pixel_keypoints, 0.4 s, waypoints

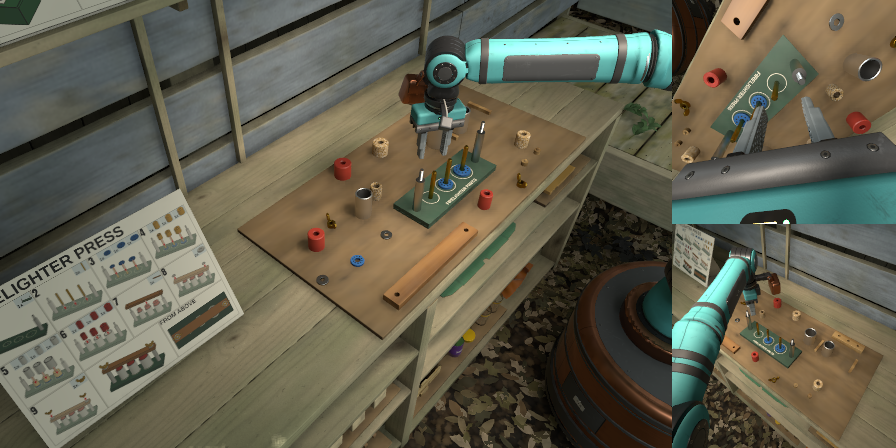R 223 -169 1265, 0 71 71, -97 17 -16, 45. Camera 960, 0 -71 -70

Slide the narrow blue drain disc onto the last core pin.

R552396451562456456535466452
